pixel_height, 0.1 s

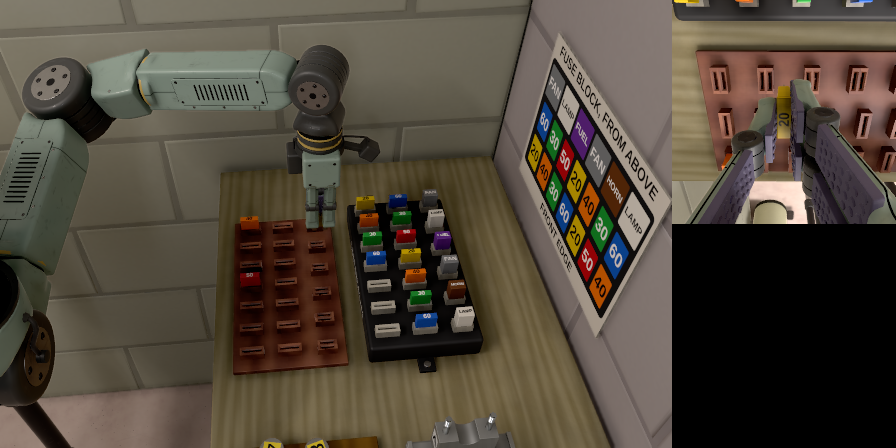R -20 706 689, -1 100 0, 10 0 -100, 8. Base. Camera 823, 0 73 69, 100 -1 0

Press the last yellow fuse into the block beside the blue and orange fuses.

R346230120500500499492 B500500500
